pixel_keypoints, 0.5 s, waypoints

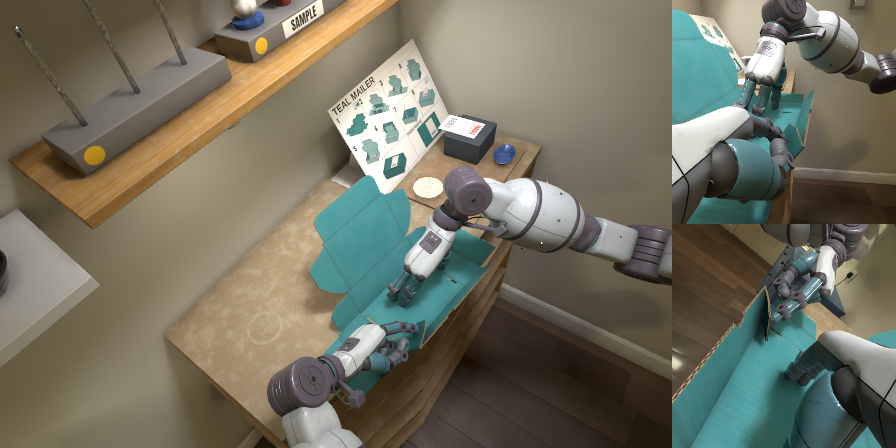R 200 136 976, 3 58 81, -76 54 -36, 119, tips 24 -12 151, 30 124 155, 6 130 155. L 129 290 848, 66 53 53, -26 83 -50, 0, tips 44 -95 117, 41 -137 150, 7 -50 80. Base. Camera 1722, -14 -66 -74

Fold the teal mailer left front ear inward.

R590551511601565507566613514t498504501i502493502m500500500 L525676503561716503562702503t500500500i499501500m500500501 B500500500
